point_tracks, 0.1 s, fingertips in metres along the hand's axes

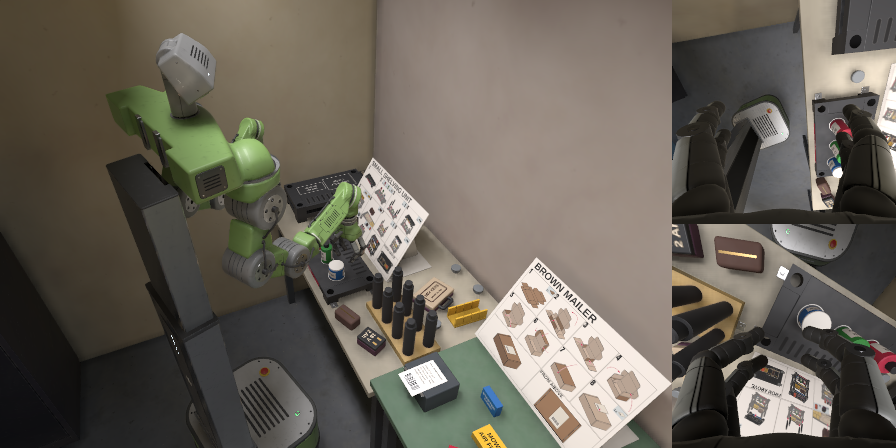R 44 105 1652, 3 78 63, -79 -37 49, 42, tips 19 -29 146, 18 29 146, -18 28 146, -18 -28 146. L -301 -146 1846, 3 79 62, 97 -17 17, 126, tips 18 74 147, 18 -74 147, -18 -74 147, -18 74 147. Base. Camera 2022, -3 -78 -62
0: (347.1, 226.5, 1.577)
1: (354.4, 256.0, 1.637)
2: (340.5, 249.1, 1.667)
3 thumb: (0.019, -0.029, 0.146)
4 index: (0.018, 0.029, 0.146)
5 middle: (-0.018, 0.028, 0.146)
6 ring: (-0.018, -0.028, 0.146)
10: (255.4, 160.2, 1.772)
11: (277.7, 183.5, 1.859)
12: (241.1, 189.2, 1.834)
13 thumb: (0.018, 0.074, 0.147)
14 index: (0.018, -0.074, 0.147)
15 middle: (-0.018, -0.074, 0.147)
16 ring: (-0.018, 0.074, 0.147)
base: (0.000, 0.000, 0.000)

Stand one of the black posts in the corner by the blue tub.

0: (355.7, 229.2, 1.550)
1: (362.7, 257.3, 1.617)
2: (348.8, 254.0, 1.632)
3 thumb: (0.019, -0.023, 0.145)
4 index: (0.018, 0.020, 0.144)
5 middle: (-0.018, 0.020, 0.144)
6 ring: (-0.018, -0.020, 0.144)
10: (255.5, 160.2, 1.772)
11: (277.7, 183.5, 1.859)
12: (241.2, 189.1, 1.834)
